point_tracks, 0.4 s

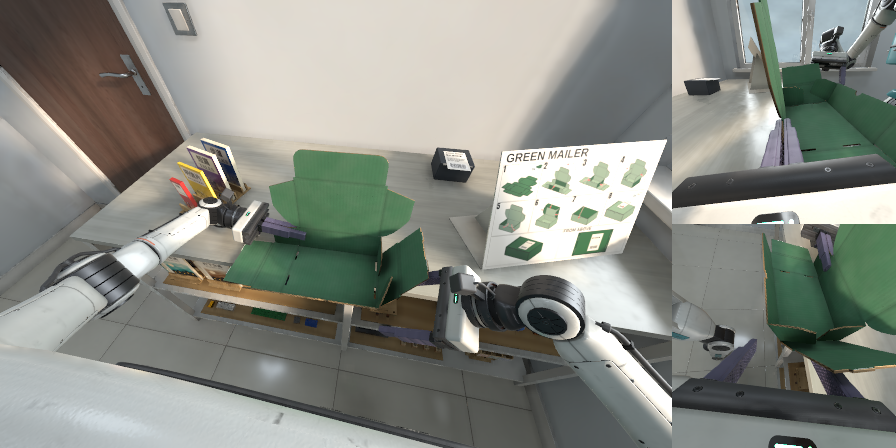R 124 176 485, -57 28 77, 38 -74 55, 100. L -94 27 617, 97 24 0, -16 65 -75, 2. Base. Head 11 49. Camera 1315, 0 -66 -75
0: (445.0, 304.5, 0.392)
1: (385.1, 332.3, 0.452)
2: (398.4, 280.0, 0.518)
10: (258.8, 222.2, 0.617)
11: (299.9, 235.6, 0.609)
12: (302.1, 230.1, 0.625)
base: (0.000, 0.000, 0.000)
head: (0.193, 0.855)

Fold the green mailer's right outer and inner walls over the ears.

0: (422.5, 286.5, 0.385)
1: (375.2, 319.0, 0.461)
2: (392.6, 268.4, 0.518)
10: (258.2, 224.3, 0.613)
11: (299.9, 237.6, 0.609)
12: (301.9, 232.0, 0.622)
